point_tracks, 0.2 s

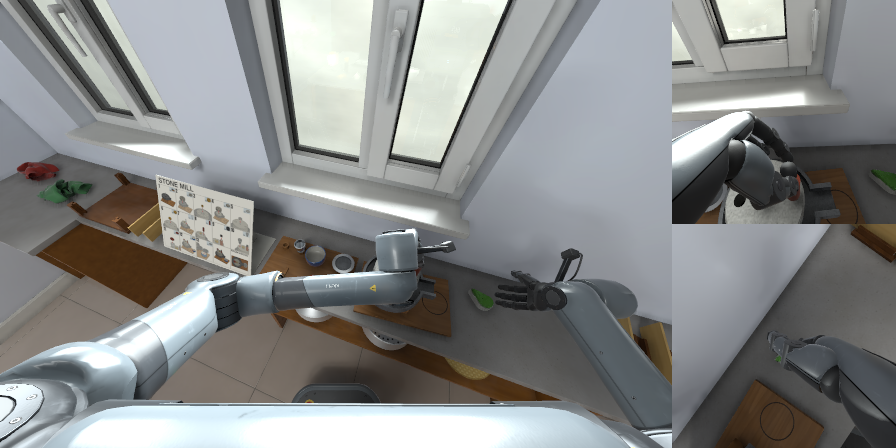R 456 174 641, -64 -1 77, 68 46 57, 9, tips 71 87 86, 30 109 119, 6 116 126, -18 110 120. L 225 93 607, 49 63 60, -2 70 -71, 7, tips 17 -31 123, 25 -63 124, 6 -45 64, -14 -43 56. Base. Head 0 50. Camera 783, 0 -64 -77
0: (552.4, 294.6, 0.549)
1: (492.8, 282.4, 0.633)
2: (495.6, 285.5, 0.649)
3: (0.071, 0.087, 0.086)
4: (0.030, 0.109, 0.119)
5: (0.006, 0.116, 0.126)
6: (-0.018, 0.110, 0.120)
10: (404.5, 230.0, 0.535)
11: (419.0, 261.2, 0.598)
12: (416.7, 253.2, 0.617)
13: (0.017, -0.031, 0.123)
14: (0.025, -0.063, 0.124)
15: (0.006, -0.045, 0.064)
16: (-0.014, -0.043, 0.056)
base: (0.000, 0.000, 0.000)
head: (0.002, 0.873)

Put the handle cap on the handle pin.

0: (552.4, 294.6, 0.549)
1: (492.8, 282.4, 0.633)
2: (495.7, 285.5, 0.649)
4: (0.029, 0.109, 0.119)
10: (404.4, 230.3, 0.536)
11: (418.7, 260.3, 0.601)
12: (416.9, 254.4, 0.615)
13: (0.019, -0.041, 0.120)
14: (0.024, -0.054, 0.122)
16: (-0.013, -0.043, 0.056)
head: (0.005, 0.872)
